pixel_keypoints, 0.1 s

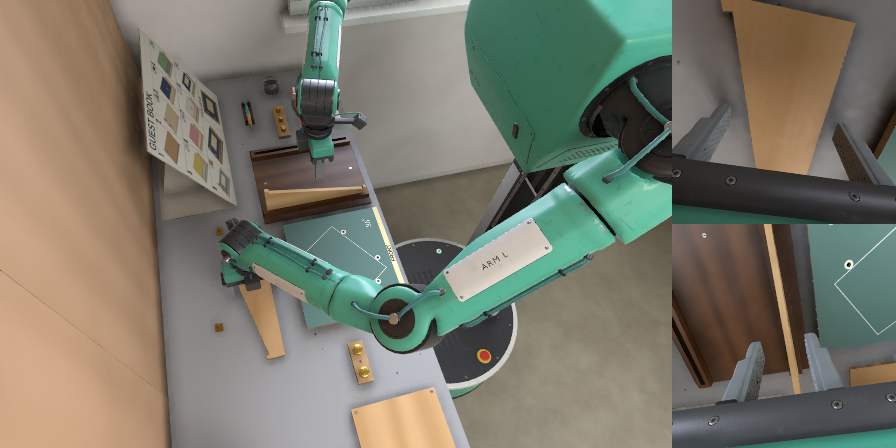R -45 -139 1085, -4 53 85, 25 83 -50, 40. L -191 146 1076, -4 52 85, 96 -20 17, 98. Base. Camera 1019, 4 -53 -85

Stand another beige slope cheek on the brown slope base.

R481358500477397500483426500 L412558502 B500500500
